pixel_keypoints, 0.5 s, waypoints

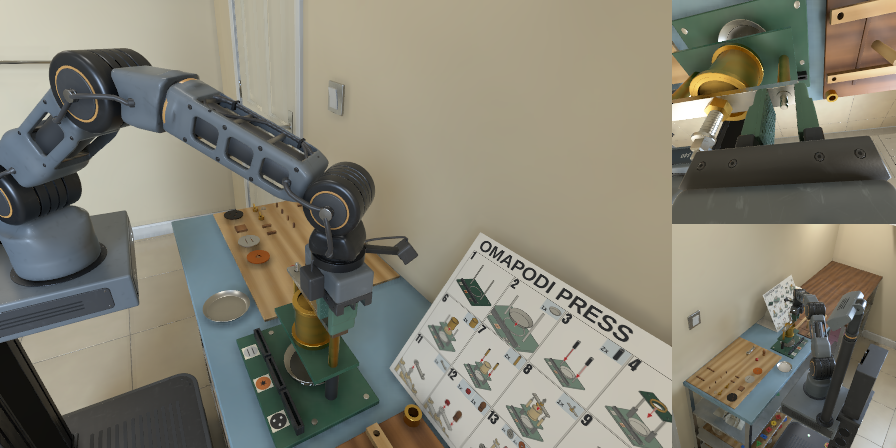R 0 132 507, -3 87 50, 48 45 -75, 24. Base. Camera 557, 5 -87 -49

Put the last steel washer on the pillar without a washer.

R491411503483516505498542499 B500500500
